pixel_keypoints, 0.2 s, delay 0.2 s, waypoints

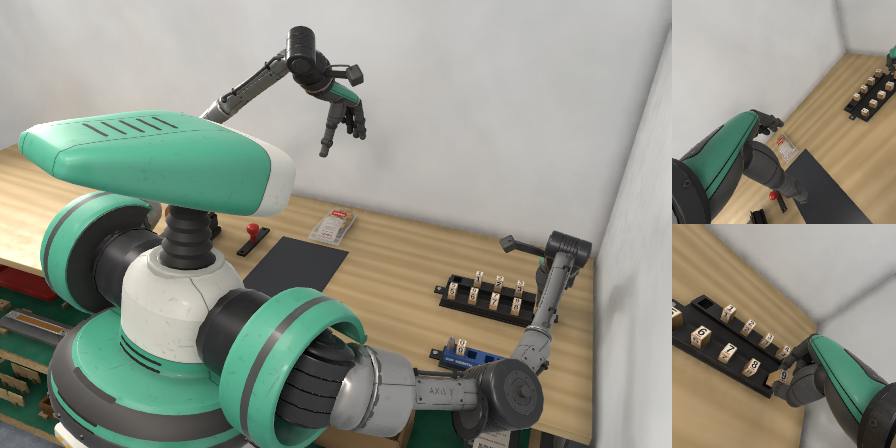R 431 156 1176, -1 85 53, 37 -49 79, 7, tips 15 30 124, 16 60 125, 7 43 71, -10 40 63, -21 40 57. L 14 -162 1105, -2 85 52, -62 40 -68, 96, tips 15 12 123, 21 -106 124, 4 -106 125, -13 -107 122, -28 -104 102. Base. Camera 807, 2 -85 -52

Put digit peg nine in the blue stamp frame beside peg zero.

R687538433675618438677608434t501512497i502489496m500500495r500500495l500501496 L508287500487390499523364499 B500500500
